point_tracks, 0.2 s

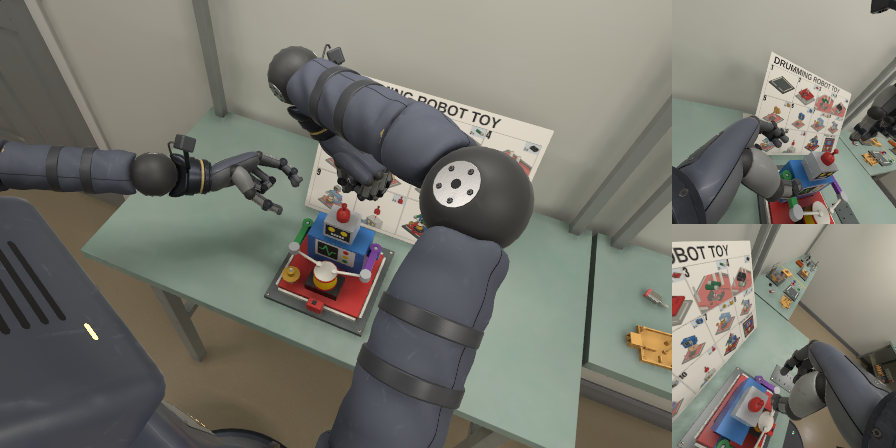R 41 -55 734, -5 59 80, 94 31 -17, 18, tips 14 23 124, 16 70 125, 7 43 71, -10 41 62, -22 40 56. L -92 -56 817, 82 55 17, -38 73 -57, 58, tips 15 -10 124, 23 -83 126, 7 -83 125, -10 -41 65, -22 -39 60. Base. Camera 1591, 5 -60 -80
0: (368.5, 133.3, 0.637)
1: (349.4, 185.4, 0.737)
2: (371.6, 192.4, 0.730)
3: (0.014, 0.023, 0.124)
4: (0.016, 0.070, 0.125)
5: (0.007, 0.043, 0.071)
6: (-0.010, 0.041, 0.062)
7: (-0.022, 0.040, 0.056)
10: (227.3, 153.8, 0.797)
11: (274.2, 207.5, 0.795)
12: (293.4, 177.6, 0.839)
13: (0.015, -0.010, 0.124)
14: (0.023, -0.083, 0.126)
15: (0.007, -0.083, 0.125)
16: (-0.010, -0.041, 0.065)
17: (-0.022, -0.039, 0.060)
base: (0.000, 0.000, 0.000)

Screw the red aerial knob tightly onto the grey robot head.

0: (378.9, 129.8, 0.626)
1: (358.0, 183.3, 0.726)
2: (380.7, 190.4, 0.719)
3: (0.015, 0.023, 0.124)
5: (0.007, 0.043, 0.074)
6: (-0.010, 0.041, 0.064)
7: (-0.021, 0.039, 0.058)
10: (217.6, 148.2, 0.799)
11: (264.2, 201.8, 0.797)
12: (283.9, 172.4, 0.841)
13: (0.014, -0.010, 0.124)
16: (-0.010, -0.040, 0.066)
17: (-0.021, -0.039, 0.059)
